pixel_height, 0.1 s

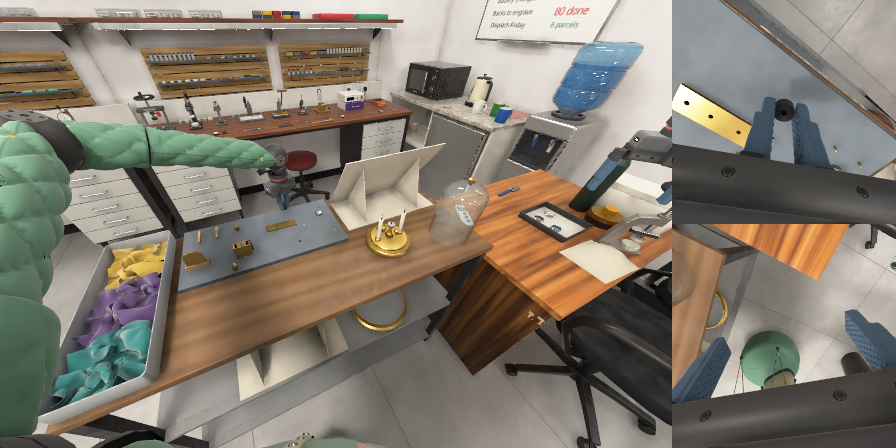R 657 280 427, 0 100 1, 89 0 -47, 110. L -211 544 728, 0 100 0, 68 0 73, 18. Base. Head 4 41. Camera 601, 0 66 75, 100 0 0

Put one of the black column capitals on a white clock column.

R628190322 L282199085500500500493
